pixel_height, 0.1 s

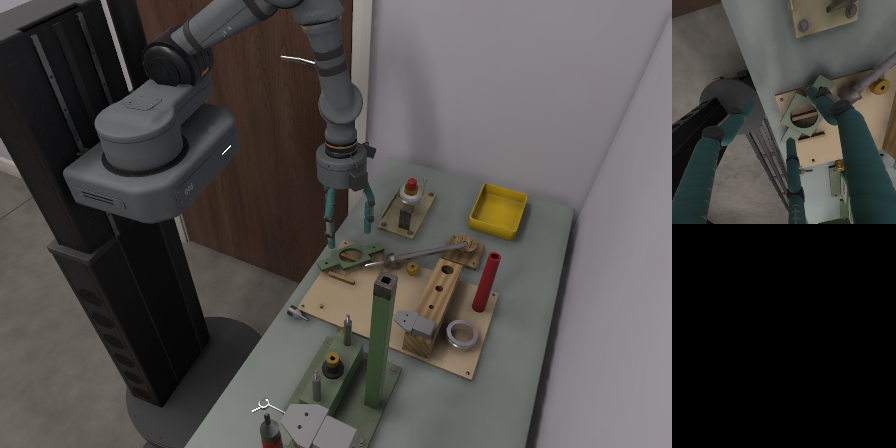R 17 755 789, 3 100 -9, 100 -3 3, 91. Base. Camera 805, 0 68 73, 100 0 0

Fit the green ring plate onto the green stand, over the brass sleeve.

R345232048498482501503 B500500500
